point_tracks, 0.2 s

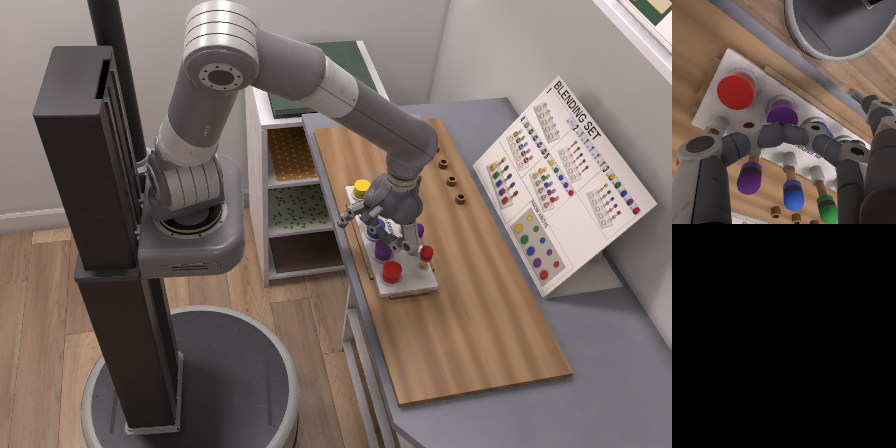R 103 34 1374, -10 65 75, -70 -59 41, 0, tips 0 -11 155, 30 95 176, 0 5 158, -30 95 176. Base. Camera 1098, 7 -68 -73
0: (394.2, 200.2, 1.284)
1: (387.8, 242.1, 1.370)
2: (380.8, 236.4, 1.378)
3: (0.000, -0.011, 0.155)
4: (0.030, 0.095, 0.176)
5: (0.000, 0.005, 0.158)
6: (-0.030, 0.095, 0.176)
base: (0.000, 0.000, 0.000)

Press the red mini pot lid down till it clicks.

0: (398.2, 208.1, 1.263)
1: (391.5, 250.2, 1.349)
2: (384.4, 244.3, 1.357)
3: (0.000, 0.002, 0.147)
4: (0.030, 0.089, 0.179)
5: (0.000, -0.018, 0.141)
6: (-0.030, 0.087, 0.179)
